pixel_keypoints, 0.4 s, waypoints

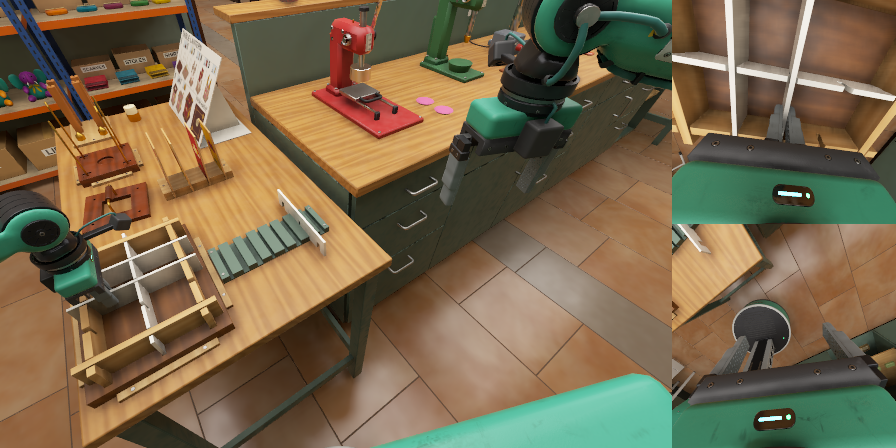R 210 -49 417, 0 70 71, 98 -16 15, 110. L -433 141 576, 0 70 72, 57 59 -57, 5. Base. Camera 570, 0 -70 -72

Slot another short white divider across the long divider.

R689318501 L234551500276620493273597507 B501500500
